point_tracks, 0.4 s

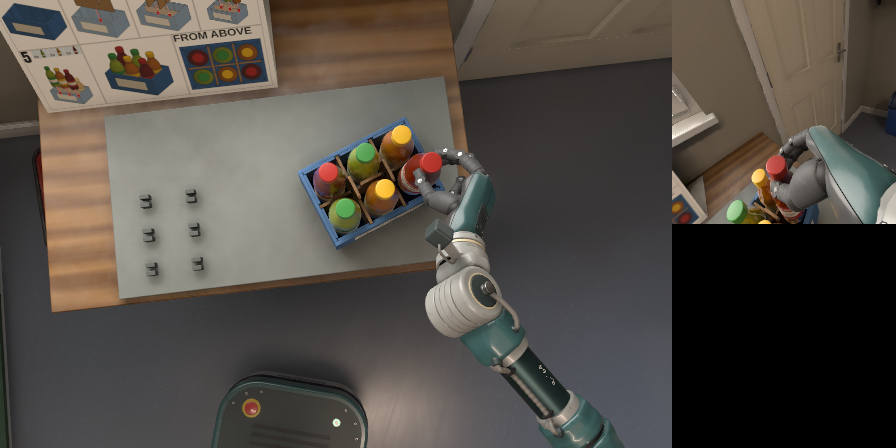R 137 -82 925, -48 -53 70, 78 -62 7, 21, tips 15 27 124, 23 63 125, 7 63 125, -11 43 56, -22 42 51. Base. Camera 1155, 0 -11 -99
0: (485.8, 209.2, 0.841)
1: (420.4, 174.5, 0.924)
2: (442.5, 156.8, 0.926)
3: (0.015, 0.027, 0.124)
4: (0.023, 0.063, 0.125)
5: (0.007, 0.063, 0.125)
6: (-0.011, 0.043, 0.056)
7: (-0.022, 0.042, 0.051)
base: (0.000, 0.000, 0.000)

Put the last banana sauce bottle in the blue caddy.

0: (479.4, 214.4, 0.880)
1: (421.3, 177.6, 0.963)
2: (434.7, 166.8, 0.965)
3: (0.018, 0.046, 0.119)
4: (0.022, 0.053, 0.121)
5: (0.006, 0.056, 0.122)
